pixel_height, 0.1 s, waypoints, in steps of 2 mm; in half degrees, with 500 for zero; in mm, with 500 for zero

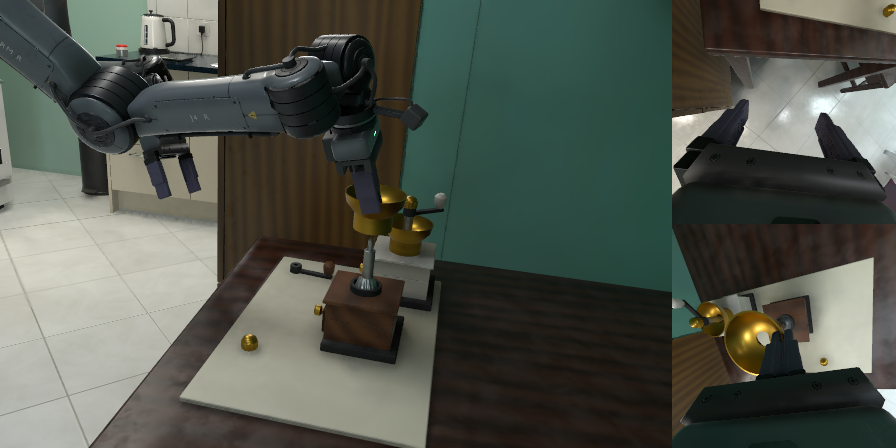R 72 269 800, 28 94 18, -20 24 -95, 5. L -303 396 1172, 37 88 -29, -37 -15 -92, 94. Camera 1281, 3 36 93, 100 -8 0

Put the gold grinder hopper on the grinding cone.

R368221491500500499495 L178189442
